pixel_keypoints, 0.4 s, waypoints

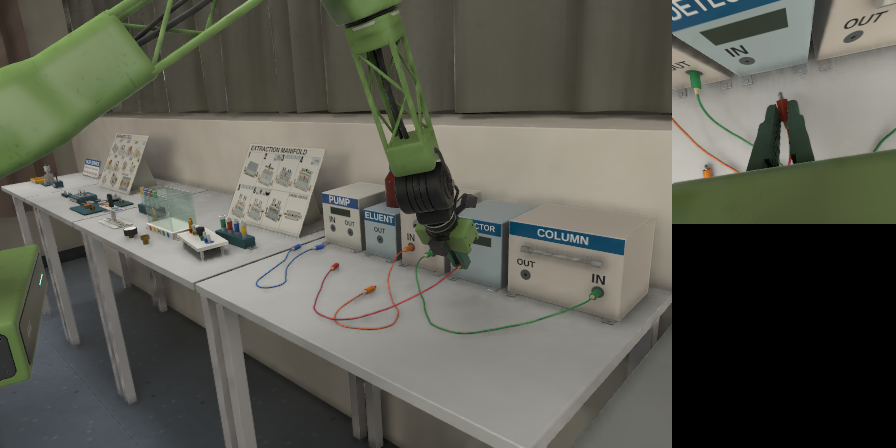R 271 89 1084, 45 64 63, 73 14 -67, 12. Base. Camera 489, -8 -96 -28

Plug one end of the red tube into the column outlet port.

R649523453660575453670579459 B500500500
